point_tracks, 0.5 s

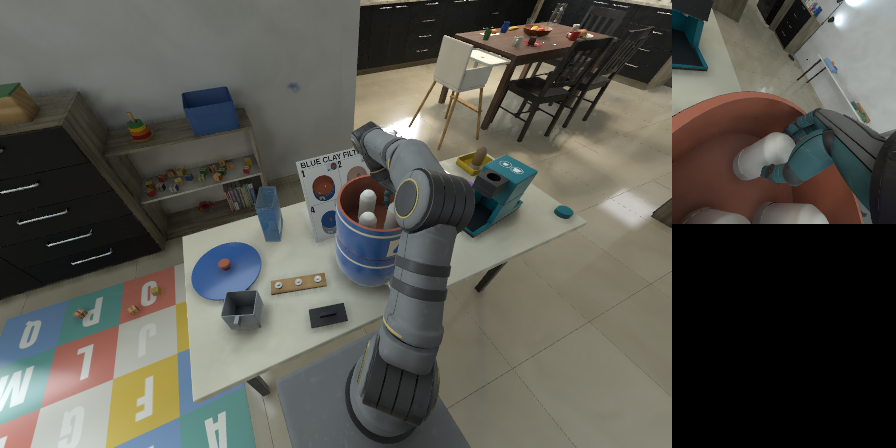R 168 -39 733, 0 67 74, 81 43 -39, 39, tips 14 13 105, 17 66 105, 3 63 105. Base. Head -25 48. Camera 780, 0 -67 -74
0: (403.8, 174.3, 0.644)
1: (385.9, 204.7, 0.744)
2: (405.1, 213.4, 0.721)
3: (0.014, 0.013, 0.105)
4: (0.017, 0.066, 0.105)
5: (0.003, 0.063, 0.105)
base: (0.000, 0.000, 0.000)
head: (-0.436, 0.838)

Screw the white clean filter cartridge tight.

0: (404.3, 173.7, 0.645)
1: (384.9, 204.9, 0.744)
2: (406.9, 212.1, 0.725)
3: (0.013, 0.010, 0.104)
4: (0.017, 0.068, 0.105)
5: (0.003, 0.066, 0.105)
